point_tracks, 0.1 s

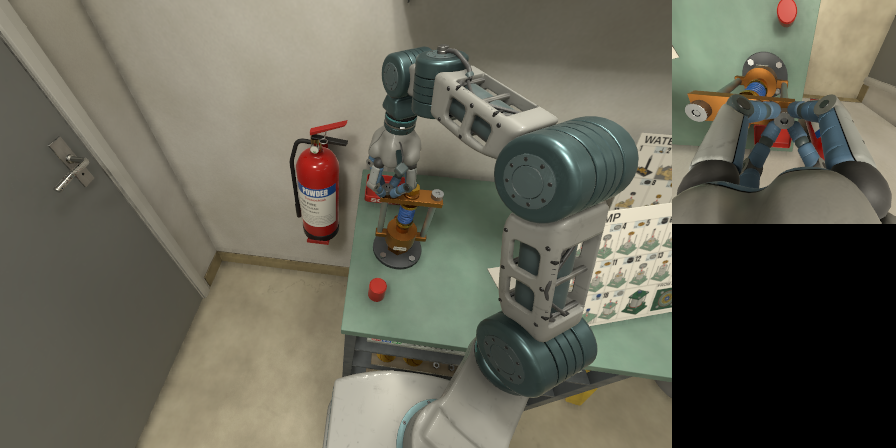R 121 -87 708, 0 63 78, -67 -58 47, 20, tips 0 -19 156, 20 0 157, 0 20 157, -19 0 157. Base. Camera 1559, 0 -63 -78
0: (394.9, 142.7, 0.615)
1: (393.5, 190.2, 0.699)
2: (380.5, 181.2, 0.718)
3: (0.000, -0.019, 0.156)
4: (0.020, 0.000, 0.157)
5: (0.000, 0.020, 0.157)
6: (-0.019, 0.000, 0.157)
base: (0.000, 0.000, 0.000)

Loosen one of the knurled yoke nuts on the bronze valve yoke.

0: (394.2, 142.8, 0.615)
1: (391.9, 187.0, 0.706)
2: (381.1, 184.6, 0.711)
3: (0.000, -0.008, 0.151)
4: (0.000, 0.000, 0.147)
5: (0.000, -0.001, 0.146)
6: (-0.001, 0.000, 0.147)
